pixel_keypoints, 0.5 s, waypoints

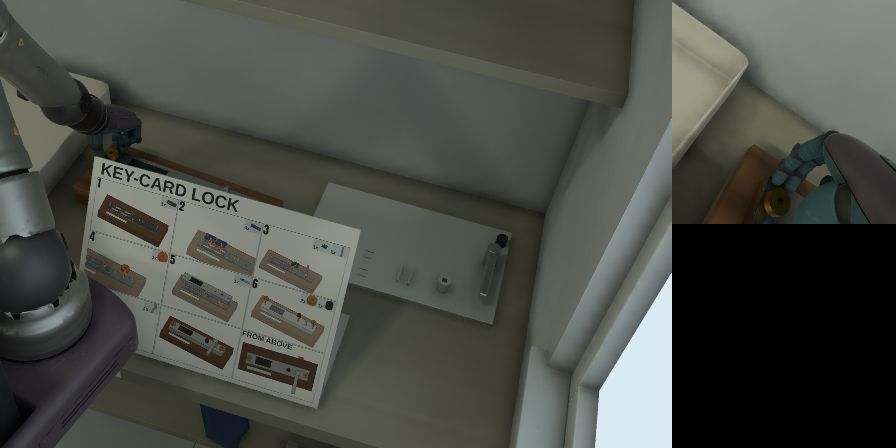R -410 -130 1508, -9 68 73, 39 -65 65, 31, tips 15 24 124, 24 70 126, 7 70 125, -10 41 65, -22 40 59. Base. Camera 1938, 9 -68 -73

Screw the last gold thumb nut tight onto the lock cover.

R270301513271387514283368510t500500500i500501500m500500500r500499501l501500501 B500500500
